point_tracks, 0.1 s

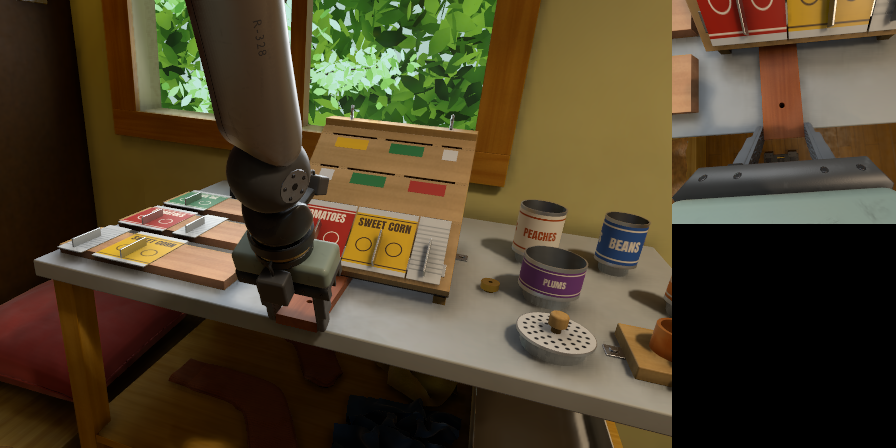R -48 114 577, 7 73 68, 95 16 -26, 55. Base. Camera 326, 6 -94 -34
0: (283.7, 247.3, 0.495)
1: (270.0, 306.9, 0.587)
2: (325.2, 319.7, 0.567)
base: (0.000, 0.000, 0.000)

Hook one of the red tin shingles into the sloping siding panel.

0: (271.0, 239.1, 0.515)
1: (262.9, 298.8, 0.605)
2: (309.0, 309.2, 0.588)
